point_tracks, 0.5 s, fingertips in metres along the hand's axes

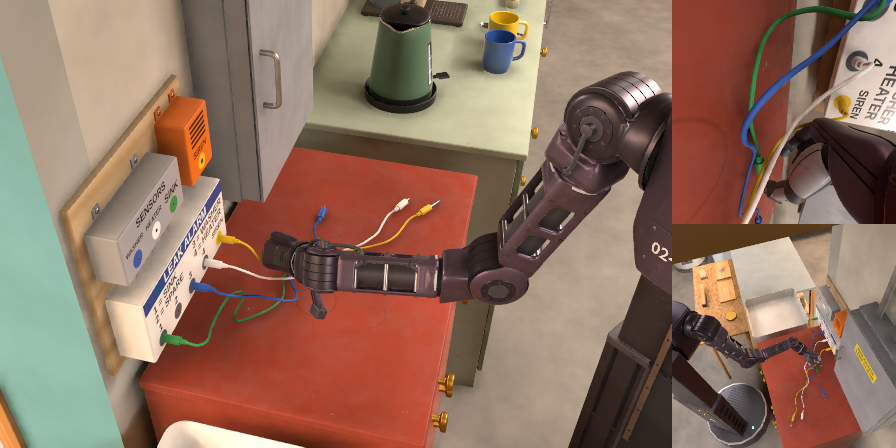R -85 58 1382, 17 -6 98, -98 -15 16, 22, tips 13 16 105, 13 63 105, 6 37 62, -9 34 55, -18 33 50. Base. Camera 991, 0 -75 -66
0: (271.1, 262.3, 1.264)
1: (299.2, 256.9, 1.379)
2: (276.8, 253.2, 1.386)
3 thumb: (0.013, 0.016, 0.105)
4 index: (0.013, 0.063, 0.105)
5 middle: (0.006, 0.037, 0.062)
6 ring: (-0.009, 0.034, 0.055)
7 little: (-0.018, 0.033, 0.050)
base: (0.000, 0.000, 0.000)

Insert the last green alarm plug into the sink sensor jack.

0: (271.0, 263.7, 1.269)
1: (295.6, 257.6, 1.385)
2: (279.8, 255.0, 1.390)
3 thumb: (0.013, 0.021, 0.104)
4 index: (0.013, 0.056, 0.105)
5 middle: (0.006, 0.037, 0.063)
6 ring: (-0.008, 0.034, 0.055)
7 little: (-0.018, 0.033, 0.049)
